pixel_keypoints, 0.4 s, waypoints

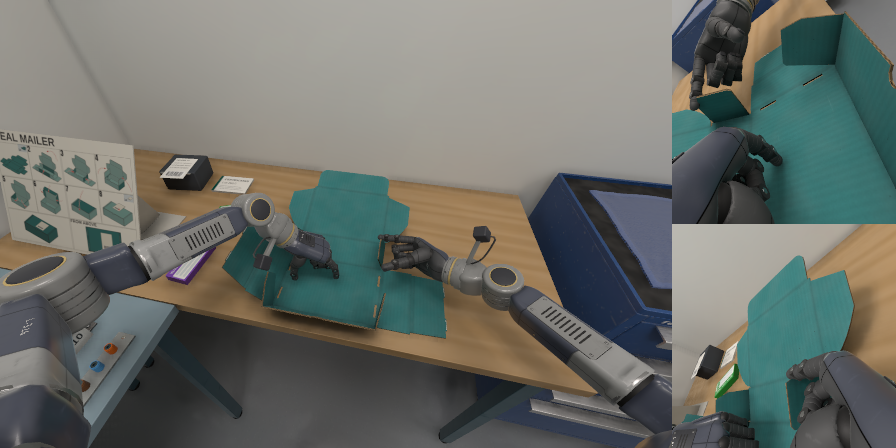R 111 65 637, -99 5 9, 6 -45 89, 73, tips 15 -12 123, 20 109 123, 6 43 74, -10 40 66, -21 39 60. L -50 127 686, 0 71 70, -100 3 -2, 59, tips 14 4 124, 15 -96 125, 6 -44 73, -10 -41 65, -21 -40 58. Base. Camera 587, 0 -71 -70

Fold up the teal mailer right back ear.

R601554490550574483544543478t500500500i494487504m500500500r500499500l499500500 L475534518465582515491581515t501496501i500503501m500500499r500500500l500500500 B500500500
